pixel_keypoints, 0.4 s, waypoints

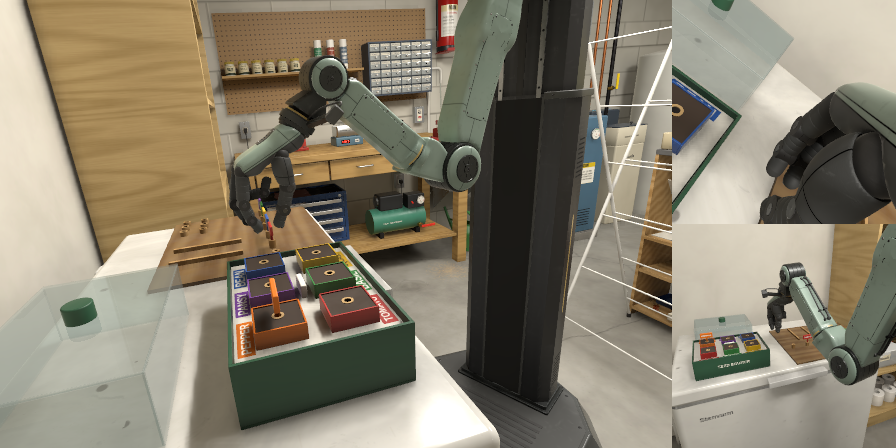R -121 -7 660, 6 95 31, -96 14 -25, 18, tips 20 38 149, 30 75 150, 9 75 150, -14 48 79. Base. Camera 297, -8 -95 -30

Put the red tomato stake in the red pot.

R423399702441481690421485692t500500500i500500500m500501500r500500500 B500500500
